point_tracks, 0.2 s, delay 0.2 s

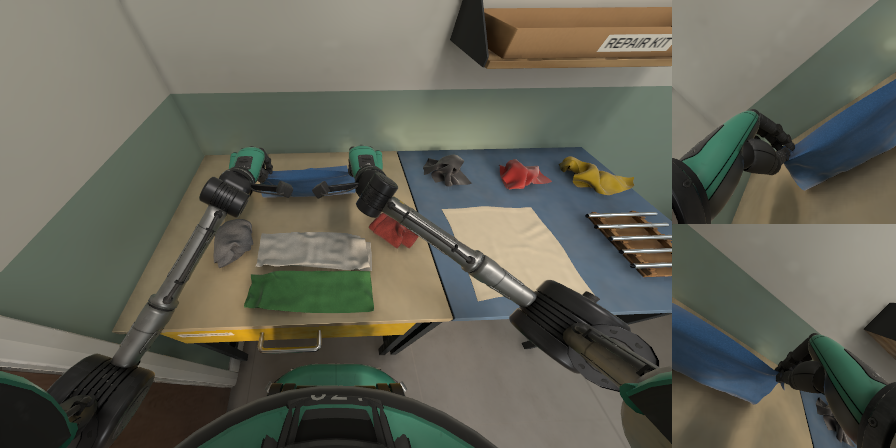R 49 -141 605, -3 7 100, -3 -100 7, 0, tips 14 46 125, 22 53 126, 3 51 125, -13 47 122, -27 49 109. L -188 -137 603, -1 7 100, 3 100 -7, 0, tips 14 -48 121, 24 -52 125, 4 -56 126, -13 -49 122, -28 -51 109. Base. Head 0 46. Camera 1302, 0 -61 -79
0: (359.2, 154.0, 0.486)
1: (353.2, 174.3, 0.605)
2: (352.9, 167.1, 0.606)
3: (0.014, 0.046, 0.125)
4: (0.022, 0.053, 0.126)
5: (0.003, 0.051, 0.125)
6: (-0.013, 0.047, 0.122)
7: (-0.027, 0.049, 0.109)
10: (248.5, 155.4, 0.483)
11: (265.1, 175.7, 0.602)
12: (265.1, 168.4, 0.604)
13: (0.014, -0.048, 0.121)
14: (0.024, -0.052, 0.125)
15: (0.004, -0.056, 0.126)
16: (-0.013, -0.049, 0.122)
17: (-0.028, -0.051, 0.109)
base: (0.000, 0.000, 0.000)
head: (0.000, 0.803)

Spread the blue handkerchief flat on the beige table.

0: (359.0, 119.2, 0.476)
1: (352.9, 147.2, 0.595)
2: (352.6, 139.9, 0.597)
3: (0.019, 0.079, 0.108)
4: (0.019, 0.032, 0.117)
5: (0.005, 0.043, 0.121)
10: (246.3, 120.7, 0.475)
11: (263.5, 148.6, 0.594)
12: (263.5, 141.3, 0.596)
13: (0.019, -0.068, 0.110)
14: (0.020, -0.038, 0.118)
15: (0.005, -0.047, 0.121)
16: (-0.013, -0.050, 0.122)
